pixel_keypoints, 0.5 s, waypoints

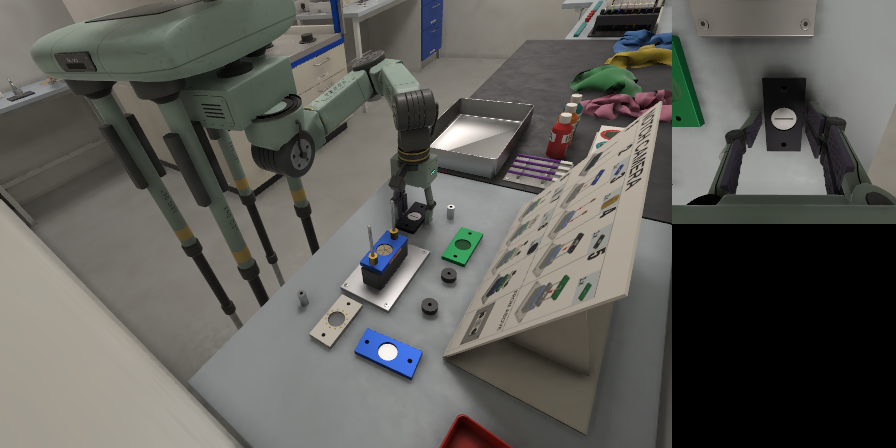R 182 -27 787, 16 75 64, -78 -30 54, 57. Base. Camera 532, -16 -75 -64

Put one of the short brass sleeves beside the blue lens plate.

R575406483593482482560466488 B500500500
